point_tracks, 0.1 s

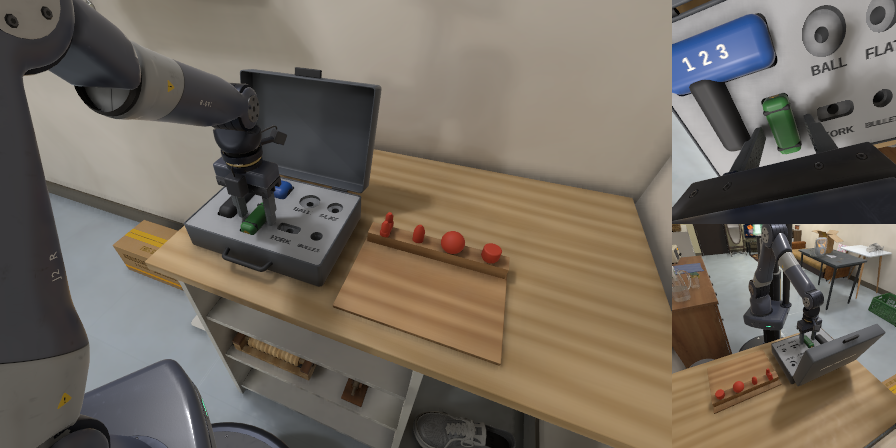R -160 -20 681, 2 74 68, 92 25 -30, 57. Camera 517, -3 -74 -67
0: (243.9, 162.2, 0.600)
1: (239.6, 208.7, 0.693)
2: (272.3, 218.1, 0.669)

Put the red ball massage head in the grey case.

0: (245.5, 153.4, 0.587)
1: (240.9, 201.9, 0.680)
2: (274.3, 211.2, 0.657)
